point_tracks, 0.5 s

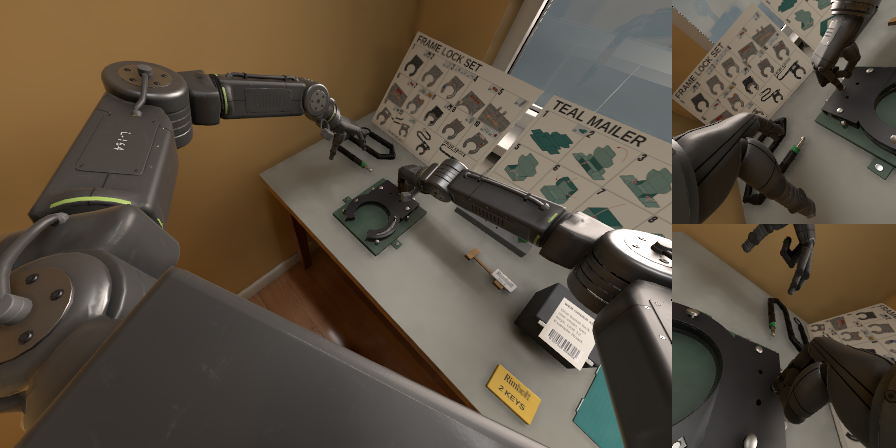R 187 -98 707, -4 42 91, -27 -88 40, 0, tips 18 37 68, 15 38 104, 5 37 62, -9 33 56, -19 32 50. L 33 -207 698, 0 54 84, -90 37 -24, 81, tips 13 11 103, 20 -89 104, 6 -90 105, -9 -33 55, -18 -33 50. Base. Camera 1369, 0 -54 -84
0: (413.4, 162.2, 0.599)
1: (401.0, 191.9, 0.703)
2: (398.4, 186.3, 0.711)
3: (0.018, 0.037, 0.068)
4: (0.015, 0.038, 0.104)
5: (0.005, 0.037, 0.062)
6: (-0.009, 0.033, 0.056)
7: (-0.019, 0.032, 0.050)
10: (348.6, 111.4, 0.597)
11: (330.7, 155.6, 0.686)
12: (362.0, 145.0, 0.710)
13: (0.013, 0.011, 0.103)
14: (0.020, -0.089, 0.104)
15: (0.006, -0.090, 0.105)
16: (-0.009, -0.033, 0.055)
17: (-0.018, -0.033, 0.050)
base: (0.000, 0.000, 0.000)

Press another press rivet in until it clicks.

0: (414.9, 160.9, 0.590)
1: (402.5, 191.6, 0.694)
2: (399.9, 185.9, 0.703)
4: (0.014, 0.042, 0.105)
10: (348.8, 111.3, 0.599)
11: (330.8, 155.4, 0.688)
12: (362.1, 145.0, 0.712)
13: (0.012, 0.011, 0.103)
